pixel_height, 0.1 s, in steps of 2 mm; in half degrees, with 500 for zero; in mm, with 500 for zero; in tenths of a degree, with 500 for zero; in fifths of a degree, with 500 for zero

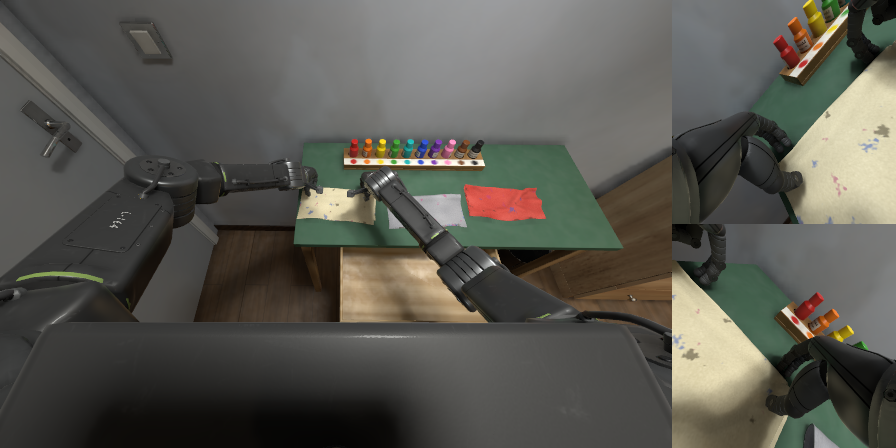R 98 674 473, 0 100 0, -6 0 100, 33, tips 13 16 104, 20 62 105, 5 62 105, -8 34 55, -18 33 49. L -85 673 492, 0 100 0, -23 0 -97, 34, tips 13 -16 104, 20 -63 105, 5 -63 105, -8 -34 55, -18 -33 50. Base. Head 0 62. Camera 1492, 0 88 47, 100 0 0

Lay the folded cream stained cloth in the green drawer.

R364193406500500500501t500500500i500500500m500500500r500500500l500500500 L310189406500500500499t500500500i500500500m500500500r500500500l501500500 B500500500 E500500
